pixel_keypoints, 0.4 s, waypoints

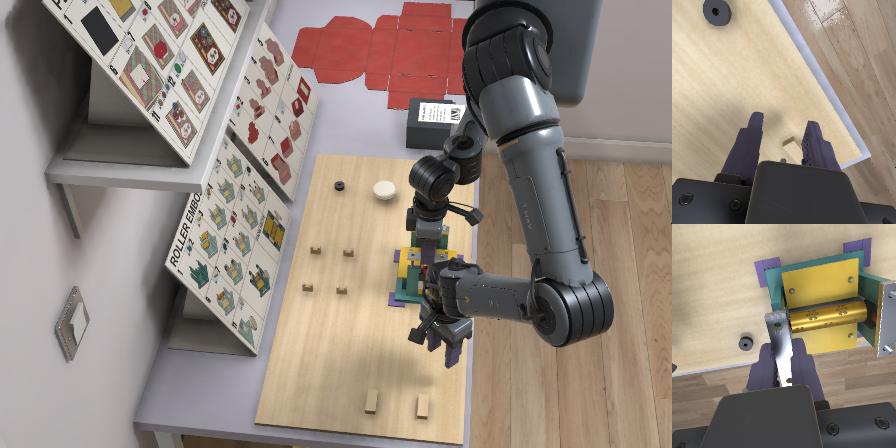R 188 62 1835, 4 71 71, 14 -70 70, 17. L 207 248 1738, 3 71 70, 60 55 -58, 40. Base. Camera 1498, -3 -71 -71

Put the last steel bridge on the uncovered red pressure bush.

R593486503590554506590543500 B500500500
